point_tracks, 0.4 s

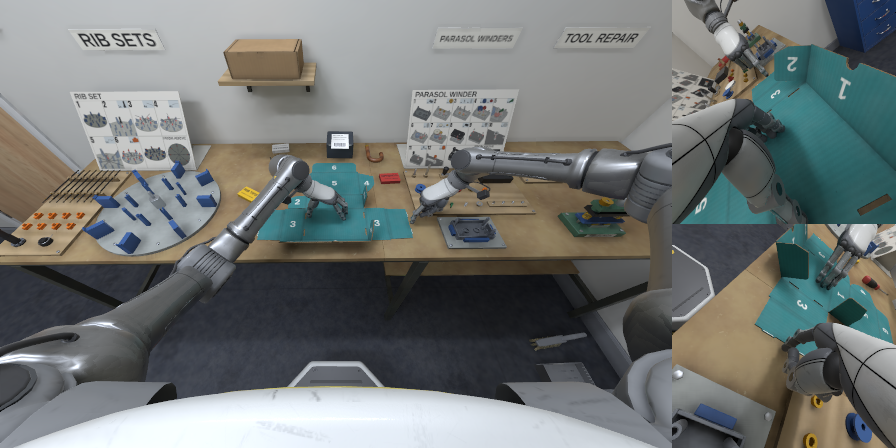R 336 -26 790, 21 62 76, -97 8 21, 0, tips 27 85 102, 31 117 131, 6 44 71, -10 41 63. L -34 -28 803, 3 61 79, -100 3 2, 104, tips 9 11 132, 25 -112 135, 6 -113 135, -11 -113 131. Base. Head 0 52. Camera 623, 0 -62 -78
0: (434.6, 191.1, 0.699)
1: (433.3, 215.5, 0.788)
2: (427.3, 216.0, 0.792)
3: (0.027, 0.085, 0.102)
4: (0.031, 0.117, 0.131)
5: (0.006, 0.044, 0.071)
6: (-0.010, 0.041, 0.063)
10: (322.9, 191.1, 0.708)
11: (308.3, 215.7, 0.804)
12: (342.8, 214.7, 0.802)
13: (0.009, 0.011, 0.132)
14: (0.025, -0.112, 0.135)
15: (0.006, -0.113, 0.135)
16: (-0.011, -0.113, 0.131)
base: (0.000, 0.000, 0.000)
head: (0.001, 0.900)

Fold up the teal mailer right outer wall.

0: (435.6, 193.3, 0.707)
1: (430.7, 217.8, 0.798)
2: (424.8, 217.9, 0.801)
4: (0.030, 0.118, 0.131)
5: (0.006, 0.043, 0.069)
10: (323.1, 193.7, 0.717)
11: (309.8, 218.0, 0.812)
12: (340.9, 217.3, 0.810)
13: (0.010, 0.005, 0.134)
15: (0.007, -0.105, 0.137)
